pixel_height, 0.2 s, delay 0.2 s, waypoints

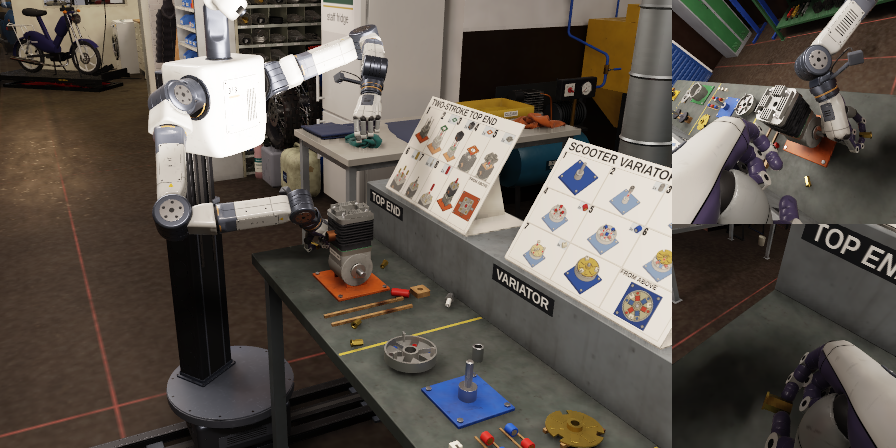R -59 750 1718, -20 94 28, 81 0 59, 3, tips 18 33 106, 19 58 107, 6 44 67, -10 41 60, -22 41 54. L 70 465 1828, 0 100 0, 23 0 97, 15, tips 17 -26 106, 17 -68 107, 6 -43 74, -10 -40 66, -22 -40 59. Base. Camera 787, 0 36 93, 100 1 0

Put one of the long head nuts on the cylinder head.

R320244057488494490497t500501499i500498499m500500500r500500500l500500500 L361142323500500500500t500500500i500500500m500500500r500500500l500500500 B500500500
